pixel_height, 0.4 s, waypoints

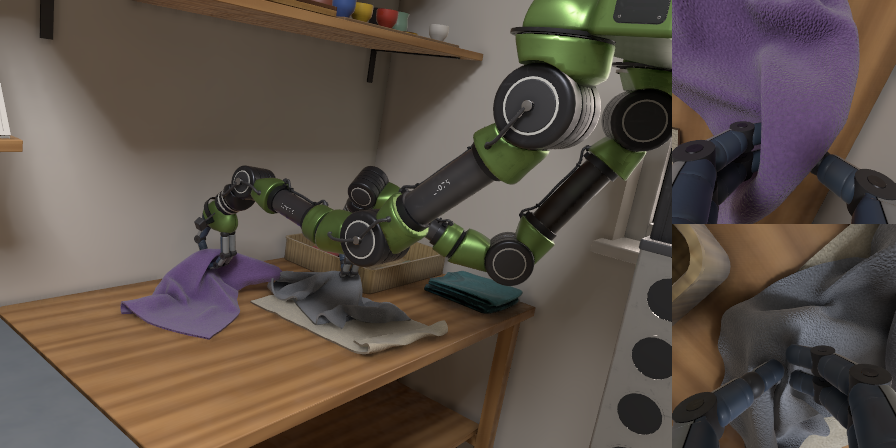R 84 452 1409, 0 100 0, 28 0 -96, 2, tips 0 -9 143, 12 10 145, -12 10 145. L -234 454 1356, -12 99 12, -85 -17 50, 6, tips 0 11 143, 12 -11 144, -12 -12 144. Base. Camera 533, 3 23 97, 99 -13 0

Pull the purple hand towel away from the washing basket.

R350270081500500500498t500519490i500485493m500484493 L205260079501500502494t500481490i500514494m500515493 B500500500
